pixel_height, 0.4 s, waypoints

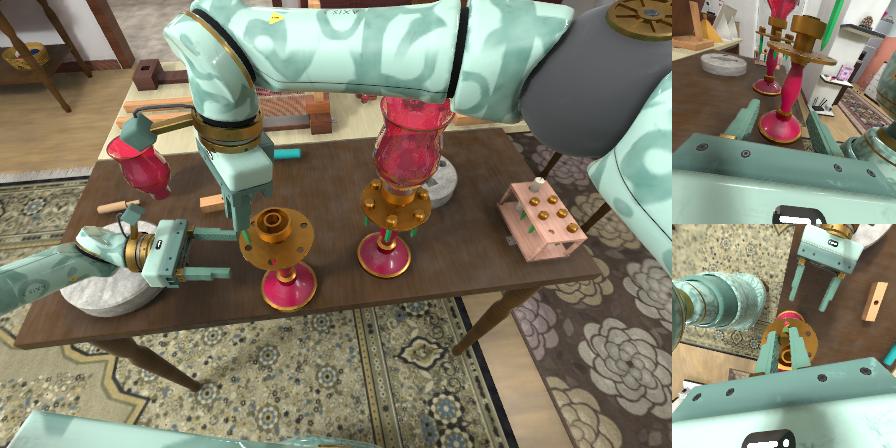R -132 342 269, -16 98 -11, -55 1 83, 16. L -191 489 299, 99 11 5, 5 0 -100, 66. Base. Camera 600, 0 80 60, 100 0 0

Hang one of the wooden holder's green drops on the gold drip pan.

R237223242500500500484 L226253110 B500500500
